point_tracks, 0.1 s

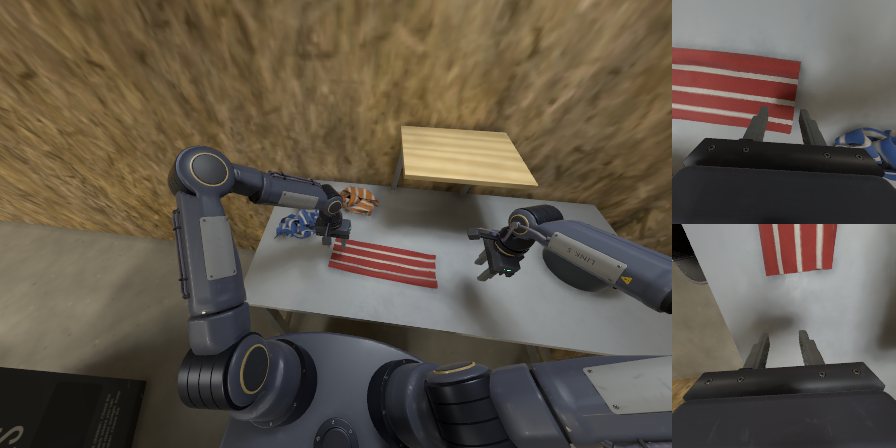R 425 133 654, 0 62 79, 22 -77 60, 42. L 0 73 801, 10 63 77, -97 -11 22, 44. Base. Head 8 52. Camera 730, 0 -61 -79
0: (504.8, 246.6, 0.560)
1: (482.2, 278.3, 0.636)
2: (478.7, 259.3, 0.673)
10: (331.2, 222.0, 0.709)
11: (326.5, 242.2, 0.808)
12: (343.9, 244.5, 0.794)
base: (0.000, 0.000, 0.000)
head: (0.140, 0.907)

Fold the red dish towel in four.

0: (504.8, 246.6, 0.560)
1: (482.2, 278.3, 0.636)
2: (478.6, 259.3, 0.673)
10: (331.1, 223.5, 0.714)
11: (326.5, 243.4, 0.813)
12: (343.7, 245.7, 0.799)
head: (0.138, 0.907)
